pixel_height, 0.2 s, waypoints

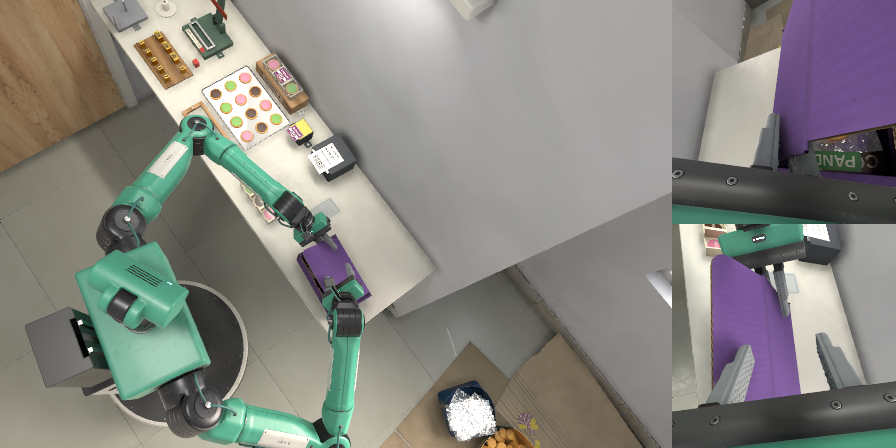R 235 1519 306, -1 68 73, 73 -49 47, 61. L 227 1625 411, 69 59 -42, -72 57 -39, 9. Base. Camera 1762, 14 95 29, 99 -15 0

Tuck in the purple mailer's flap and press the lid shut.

R337275209502498500501 L330247140499500500498 B500500500
